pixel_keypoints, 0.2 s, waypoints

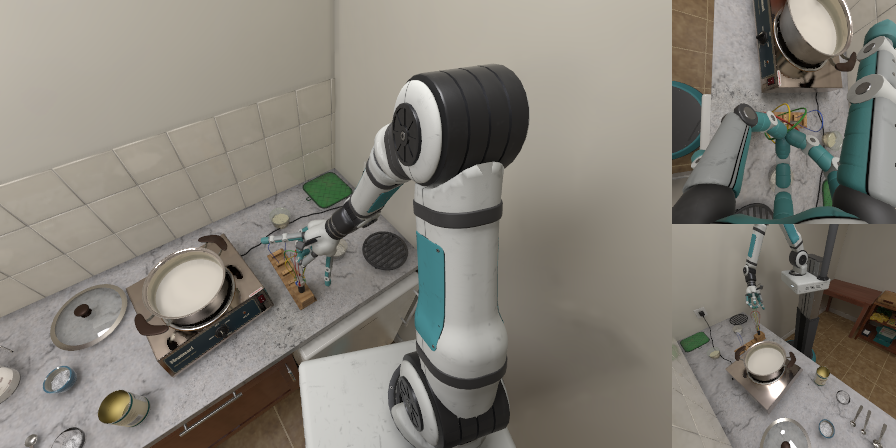R -102 87 835, -64 48 60, 17 -67 72, 2, tips 0 -8 133, 110 -36 132, 6 7 134, -7 7 133, -107 -35 134. Base. Camera 1001, 0 -62 -79

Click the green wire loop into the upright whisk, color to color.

R489517510463549512464543505t500501499i500500500m498499498r502499499l497499497 B500501500
